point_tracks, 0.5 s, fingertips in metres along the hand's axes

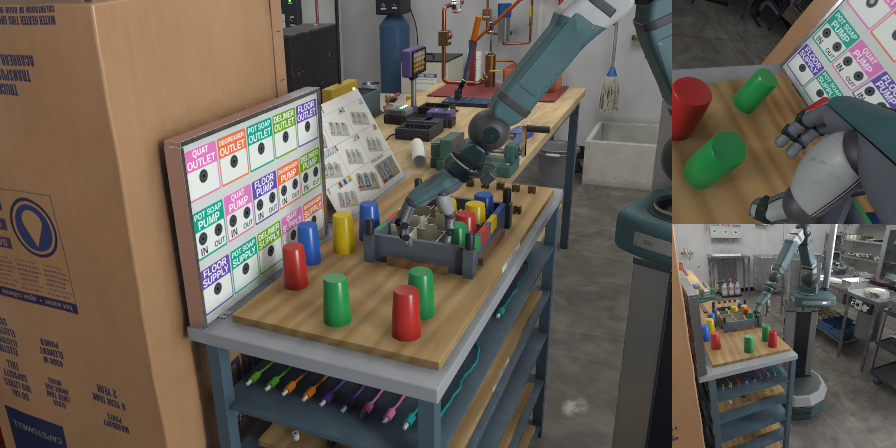R 177 27 1339, 5 93 37, -99 2 11, 57, tips 15 11 125, 24 83 125, 6 82 126. Base. Camera 689, -5 -93 -37
0: (426.1, 178.4, 1.295)
1: (446.4, 236.8, 1.335)
2: (406.6, 237.4, 1.343)
3 thumb: (0.015, 0.011, 0.125)
4 index: (0.024, 0.083, 0.125)
5 middle: (0.006, 0.082, 0.126)
base: (0.000, 0.000, 0.000)

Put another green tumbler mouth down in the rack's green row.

0: (418.0, 199.6, 1.265)
1: (438.6, 258.3, 1.308)
2: (397.9, 259.9, 1.310)
